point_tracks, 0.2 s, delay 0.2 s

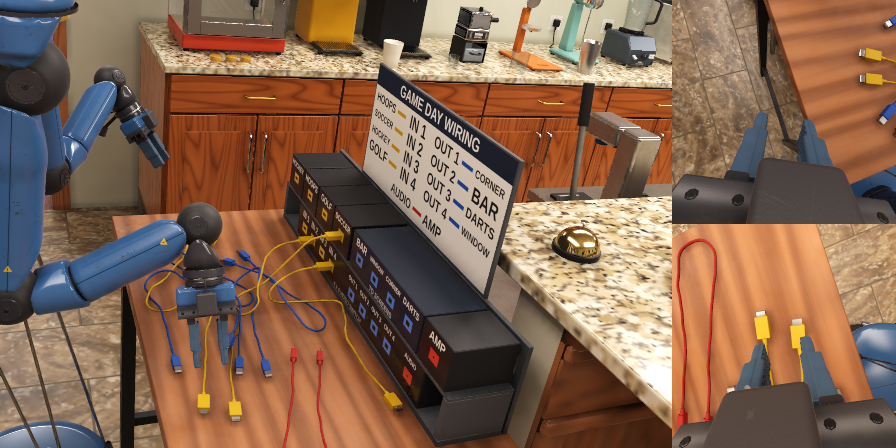R -209 224 1229, 7 100 5, -98 8 -20, 34. L -444 -163 1856, 47 82 32, -10 41 -91, 34. Base. Camera 1662, 14 -89 -44
0: (203.8, 285.6, 1.222)
1: (226.0, 354.8, 1.234)
2: (193.4, 358.7, 1.223)
10: (132.6, 117.1, 1.818)
11: (155.7, 161.9, 1.832)
12: (162.4, 154.8, 1.881)
base: (0.000, 0.000, 0.000)

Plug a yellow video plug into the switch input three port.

0: (205.2, 291.8, 1.223)
1: (221.9, 362.2, 1.236)
2: (189.3, 364.0, 1.223)
